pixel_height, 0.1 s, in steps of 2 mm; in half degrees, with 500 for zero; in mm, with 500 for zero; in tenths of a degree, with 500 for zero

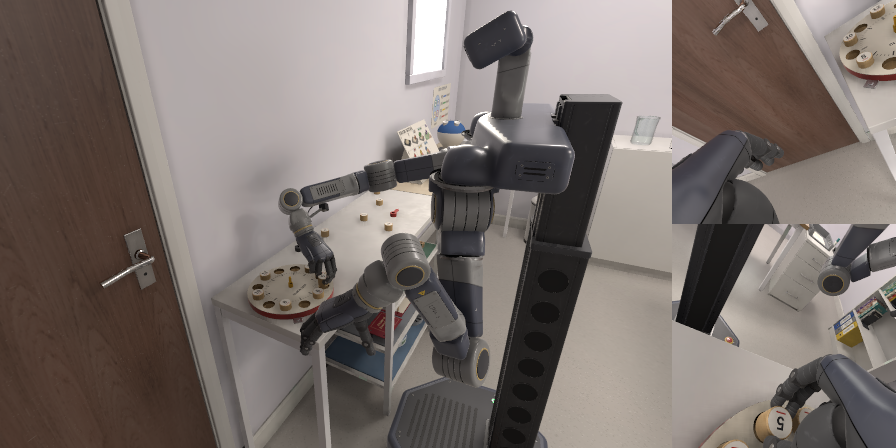R -59 579 891, 0 100 1, 66 0 -75, 23, tips 15 26 124, 25 65 125, 6 64 125, -10 43 56, -22 42 51. L -11 500 530, 0 100 0, 97 0 -23, 96, tips 15 12 123, 21 -106 124, 4 -106 125, -13 -107 122, -28 -104 102. Base. Camera 1430, -2 42 91, 100 4 0

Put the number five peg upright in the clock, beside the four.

R322276425499499500486t503532487i497481493m500485493r500499500l501499501 L339344465 B500500500
